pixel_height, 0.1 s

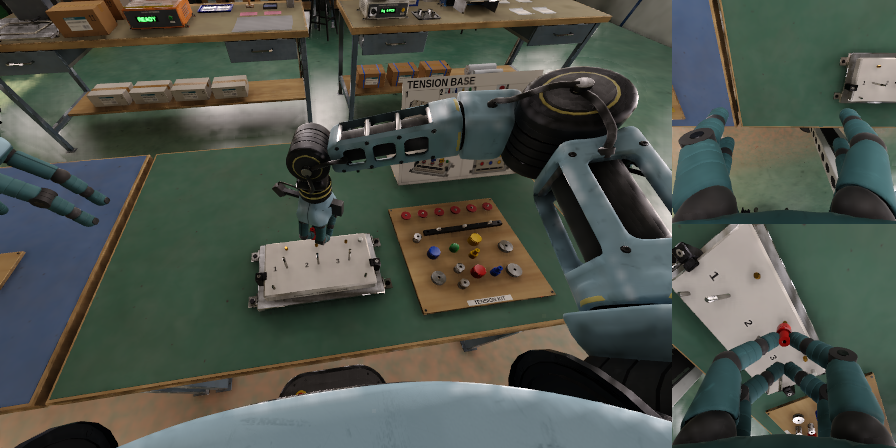R -35 461 303, 1 100 0, 35 0 94, 6, tips 19 -11 130, 19 11 131, -19 6 129, -19 -6 129. L -400 258 202, 0 100 0, 99 0 13, 112, tips 19 66 131, 19 -66 131, -19 -66 131, -19 66 131. Base. Camera 569, 0 82 58, 100 0 0

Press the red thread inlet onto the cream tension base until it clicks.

R293237095501498501494t500506498i500488495m500495497r500505497 L038212310 B500500500
